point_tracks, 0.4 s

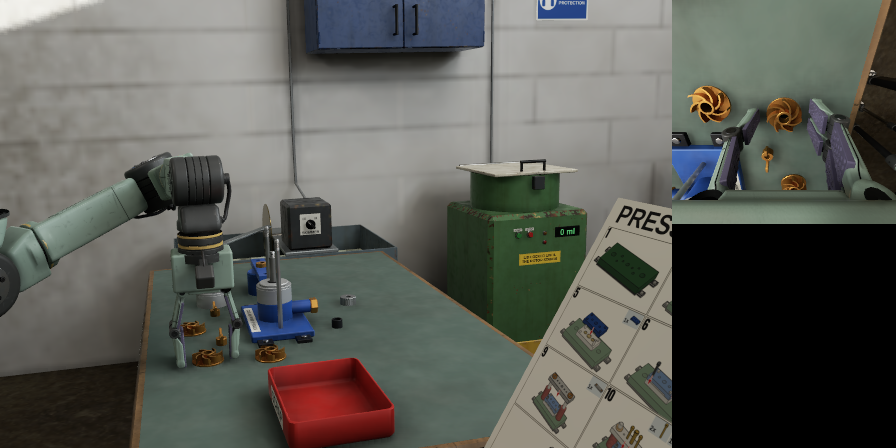R -187 181 985, 3 98 18, -97 7 -23, 62. Base. Camera 370, -3 -98 -18
0: (201.2, 267.5, 0.963)
1: (234.9, 344.5, 0.994)
2: (177.4, 350.9, 0.975)
base: (0.000, 0.000, 0.000)

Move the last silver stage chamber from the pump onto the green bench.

0: (200.2, 247.9, 0.959)
1: (234.1, 325.9, 0.990)
2: (176.4, 331.9, 0.971)
